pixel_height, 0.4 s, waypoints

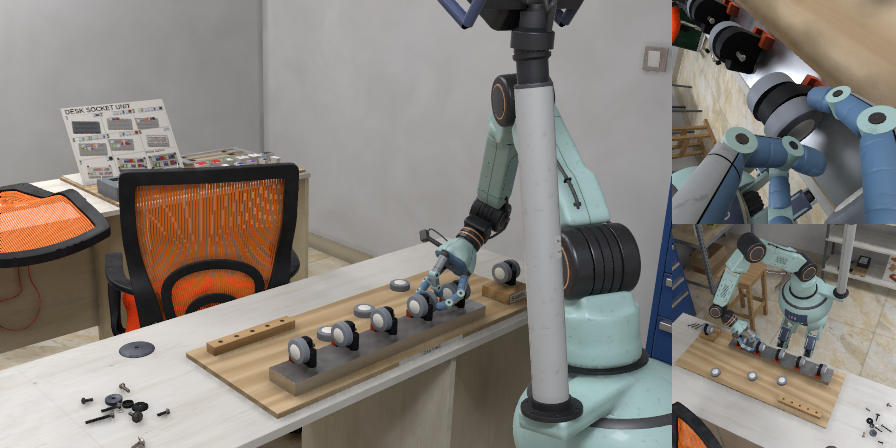R 214 658 1571, -59 62 -52, 46 78 41, 43, tips 0 24 114, 30 12 149, -30 11 149. Base. Camera 748, 0 30 95, 100 -2 0

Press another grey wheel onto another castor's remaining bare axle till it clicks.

R428295090500500500519i516509500m484509500 B500500500
